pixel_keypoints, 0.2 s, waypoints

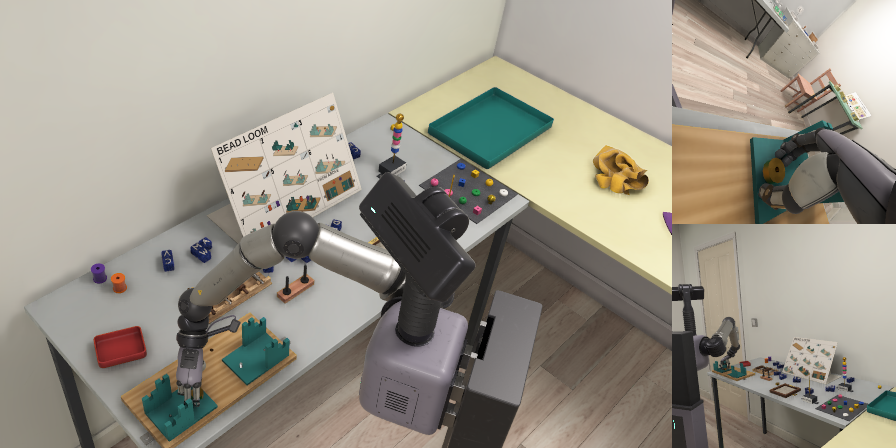R -301 363 1593, -8 73 68, -7 67 -74, 34, tips 13 16 104, 20 63 105, 5 62 105, -8 33 55. Base. Camera 2210, 7 -73 -68

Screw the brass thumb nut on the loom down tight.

R357699500357737497365763504t500500500i500500500m500499500r500500500 B500500500
